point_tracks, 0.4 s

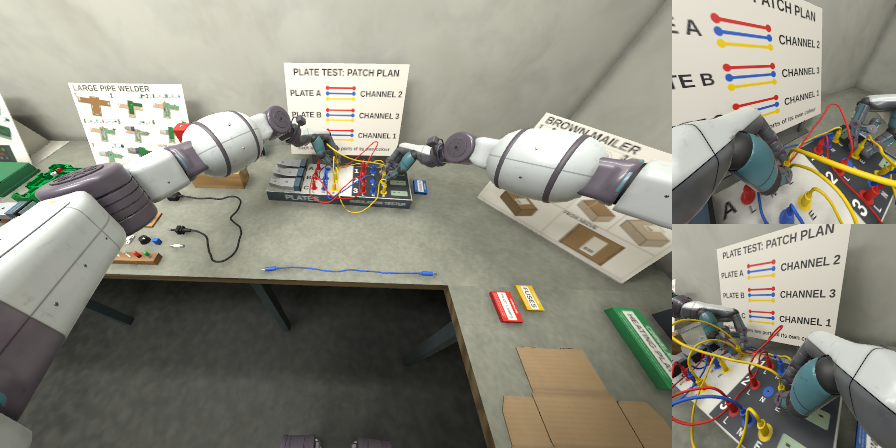R 175 -172 783, -61 56 56, -15 -77 62, 0, tips 23 44 153, 24 70 155, 9 56 79. L -4 -226 826, 55 72 43, -43 68 -59, 0, tips 21 -46 152, 25 -71 154, 9 -56 78. Base. Camera 1353, 0 -63 -78
0: (412.7, 148.1, 0.717)
1: (385.9, 175.7, 0.777)
2: (384.3, 172.0, 0.789)
3: (0.023, 0.044, 0.153)
4: (0.024, 0.070, 0.155)
5: (0.009, 0.056, 0.079)
10: (314.9, 132.8, 0.774)
11: (332.8, 163.2, 0.820)
12: (335.1, 160.4, 0.832)
13: (0.021, -0.046, 0.152)
14: (0.025, -0.071, 0.154)
15: (0.009, -0.056, 0.078)
base: (0.000, 0.000, 0.000)

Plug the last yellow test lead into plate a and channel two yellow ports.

0: (411.2, 152.8, 0.730)
1: (385.1, 179.6, 0.791)
2: (383.5, 175.9, 0.803)
3: (0.026, 0.068, 0.145)
4: (0.028, 0.047, 0.146)
5: (0.009, 0.056, 0.078)
10: (315.2, 137.3, 0.788)
11: (332.8, 167.0, 0.834)
12: (335.0, 164.1, 0.846)
13: (0.024, -0.066, 0.144)
14: (0.028, -0.051, 0.146)
